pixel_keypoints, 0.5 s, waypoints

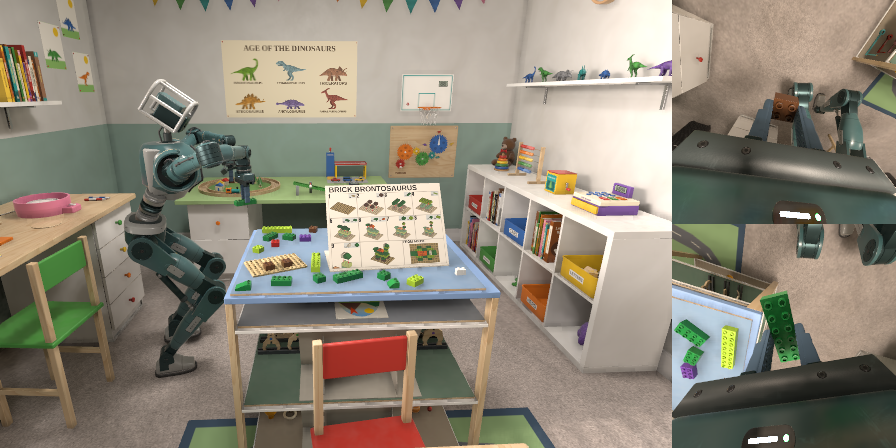R -407 -112 1817, 1 96 29, -55 -24 80, 30. L -586 -254 2260, 0 95 30, 22 29 -93, 30. Base. Camera 584, 0 -95 -31

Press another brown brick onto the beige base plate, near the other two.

R408422500411462507408461494 L394399500395431506395431494 B481491517
